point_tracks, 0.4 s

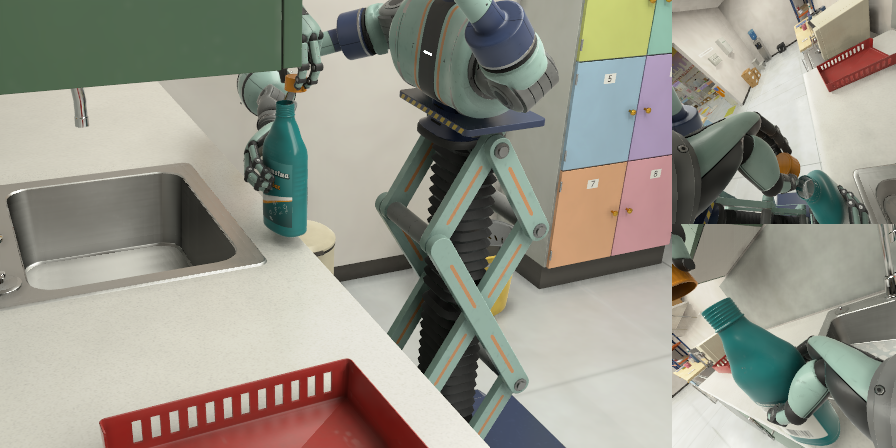R -96 -92 1650, 53 71 -46, -80 24 -56, 55, tips 15 12 125, 21 81 125, 4 82 125, -12 81 122. L -73 -254 1557, -4 90 43, -70 -33 64, 30, tips 16 -23 124, 24 -66 125, 7 -70 125, -10 -43 56. Camera 748, 3 -91 -42
0: (252.0, 130.4, 1.705)
1: (300.0, 169.3, 1.671)
2: (266.6, 177.5, 1.629)
3: (0.015, 0.012, 0.125)
4: (0.021, 0.081, 0.125)
5: (0.004, 0.082, 0.125)
6: (-0.012, 0.081, 0.122)
10: (294.5, 8.8, 1.506)
11: (283.8, 74.6, 1.573)
12: (303.0, 81.0, 1.541)
13: (0.016, -0.023, 0.124)
14: (0.024, -0.066, 0.125)
15: (0.007, -0.070, 0.125)
16: (-0.010, -0.043, 0.056)

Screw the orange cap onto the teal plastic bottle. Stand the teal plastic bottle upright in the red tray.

0: (255.1, 132.0, 1.704)
1: (300.9, 170.9, 1.666)
2: (274.7, 177.6, 1.632)
3: (0.018, 0.047, 0.117)
4: (0.021, 0.062, 0.122)
5: (0.004, 0.070, 0.123)
6: (-0.011, 0.076, 0.121)
10: (293.4, 10.4, 1.509)
11: (285.4, 76.9, 1.571)
12: (298.7, 81.5, 1.549)
13: (0.017, -0.045, 0.118)
14: (0.022, -0.056, 0.122)
15: (0.006, -0.057, 0.120)
